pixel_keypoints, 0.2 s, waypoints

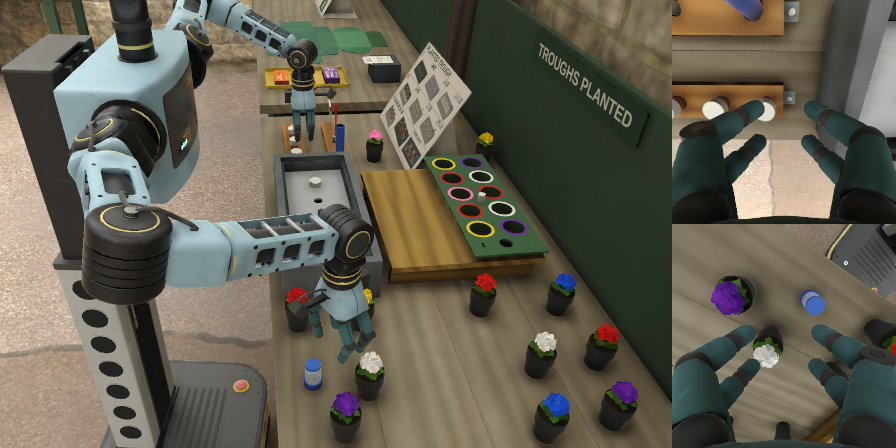R 5 191 948, -3 81 59, -60 -48 63, 48, tips 19 -33 131, 19 32 131, -19 32 131, -19 -32 131. L -92 -258 1595, -2 81 59, 13 59 -80, 34, tips 19 25 131, 19 -25 131, -19 -25 131, -19 25 131. Base. Camera 862, 2 -81 -59

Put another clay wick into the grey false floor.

R504589500516689499489648502t500500500i500501501m500501501r500499501 L461293539462359536461344539t500500500i500499500m500499500r500501500 B499500500
